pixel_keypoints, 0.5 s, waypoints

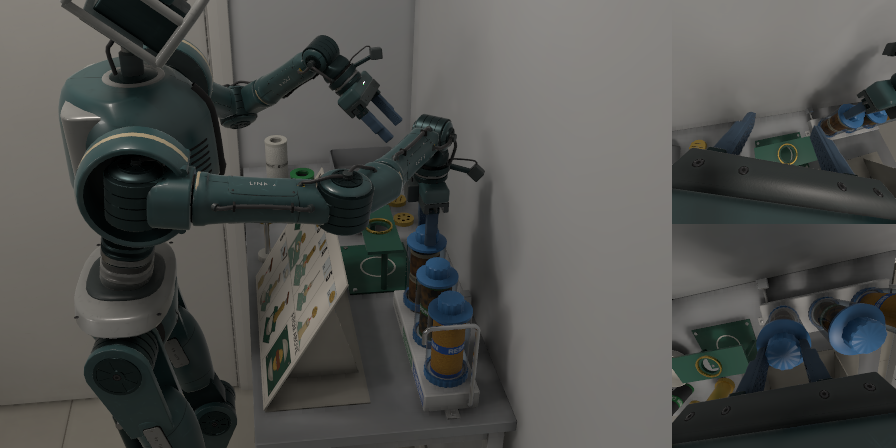R 174 16 1623, 0 86 52, 15 51 -85, 43. L 115 -202 1762, 70 69 19, -27 50 -82, 77. Base. Camera 1070, -1 -85 -52

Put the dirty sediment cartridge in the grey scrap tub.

R595363470588441468595461473 L523356513564421501581377490 B500500500
